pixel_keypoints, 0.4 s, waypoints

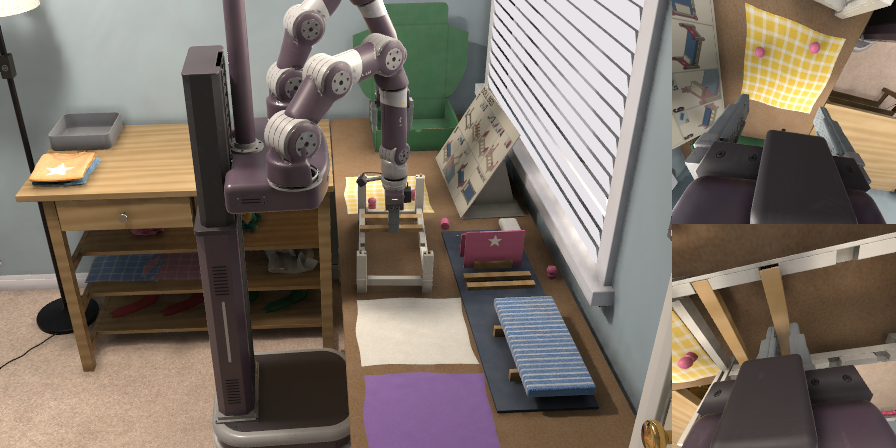R 159 4 2076, 3 86 50, -3 50 -86, 19. L 166 -292 2257, 2 87 50, -100 6 -7, 94. Base. Camera 1876, -2 -86 -50

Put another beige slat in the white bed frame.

R557444500556498496556504504 L555296500535355500573352500
